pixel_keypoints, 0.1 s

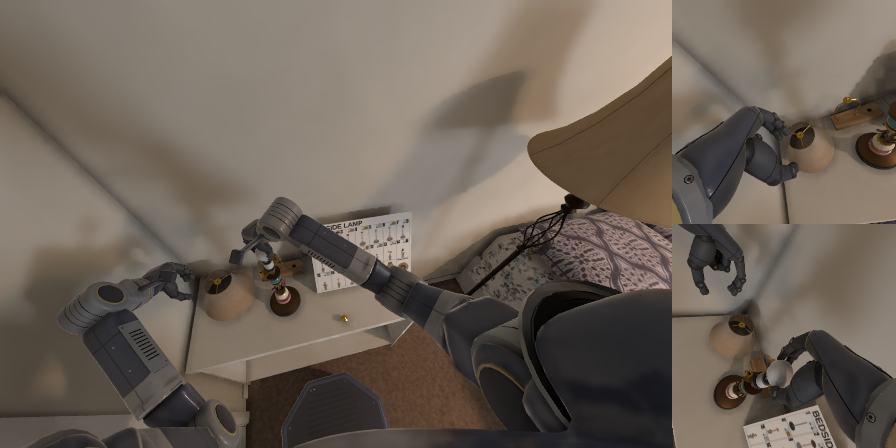R -209 79 637, 0 64 77, -80 -46 38, 38, tips 14 18 124, 24 72 125, 6 72 125, -10 43 56, -22 42 51. L -417 176 630, 19 56 81, 39 71 -59, 44, tips 15 -17 124, 24 -76 126, 6 -77 126, -10 -40 66, -21 -39 59. Base. Camera 921, 0 -64 -77

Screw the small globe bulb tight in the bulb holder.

R414500501429548499423532502t502513498i499493499m500495498r500500500l501500500 L316566499352609495352575503t499500500i500500500m500500500r500500500l500500500 B500500500
